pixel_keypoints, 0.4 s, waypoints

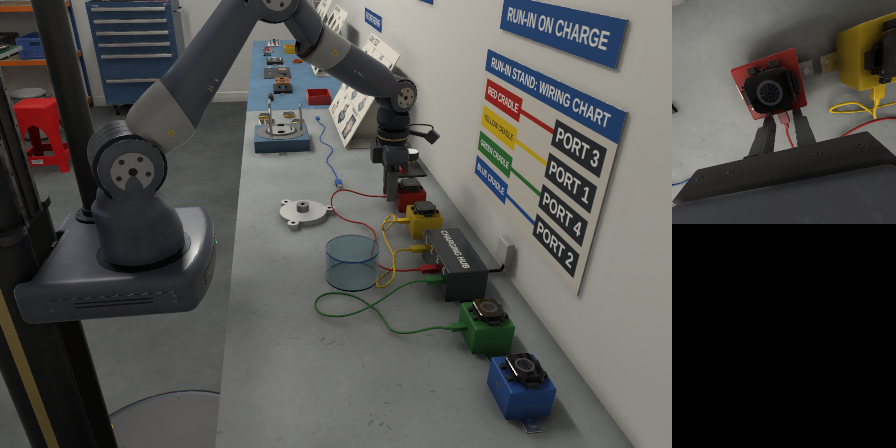R 121 -71 1170, -1 88 47, 12 47 -87, 27. Base. Camera 1379, 0 -88 -47

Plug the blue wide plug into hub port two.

R549336487547409487546421487
